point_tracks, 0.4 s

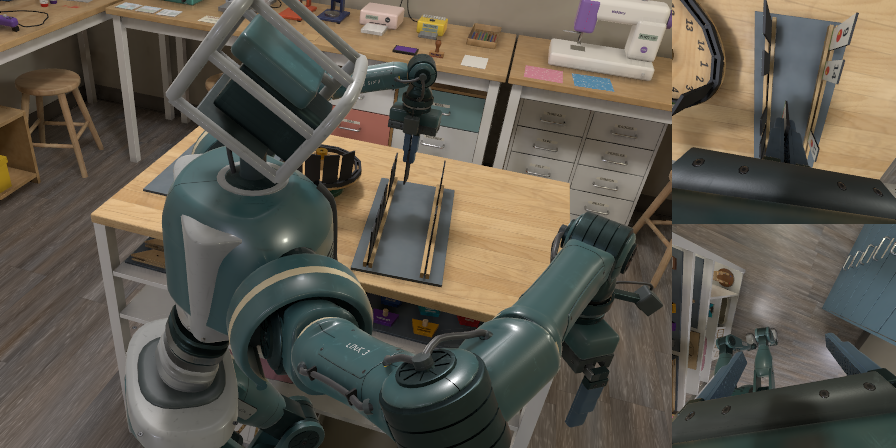R 269 196 792, -7 83 55, 29 55 -78, 110. L 172 -158 1468, -7 83 55, 94 24 -25, 3. Base. Camera 835, 7 -83 -55
0: (574.2, 306.5, 0.725)
1: (520.4, 342.4, 0.843)
2: (577.8, 418.9, 0.741)
10: (415.4, 108.1, 1.401)
11: (413.1, 156.9, 1.465)
12: (403.6, 154.8, 1.470)
base: (0.000, 0.000, 0.000)

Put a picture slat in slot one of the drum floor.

0: (574.1, 306.6, 0.725)
1: (520.4, 342.4, 0.843)
2: (577.9, 419.0, 0.741)
10: (382.7, 93.6, 1.442)
11: (381.3, 141.6, 1.505)
12: (373.6, 139.7, 1.512)
